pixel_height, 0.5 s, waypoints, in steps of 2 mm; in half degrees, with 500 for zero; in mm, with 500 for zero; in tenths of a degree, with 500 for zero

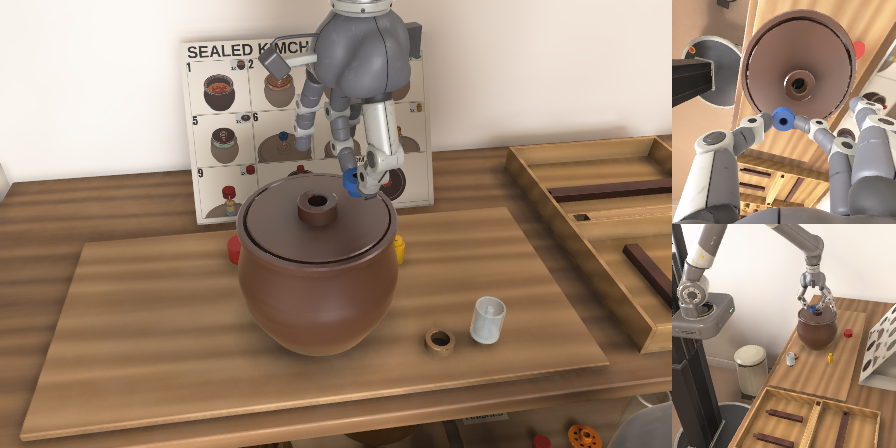R 25 328 530, 1 100 0, -40 0 91, 27, tips 0 -27 176, 30 94 177, 0 23 177, -30 95 177. Base. Camera 1444, 0 61 79, 100 0 0

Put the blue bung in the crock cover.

R315170555500500501485t500515495i500500500m500479492r500500500 B500500500
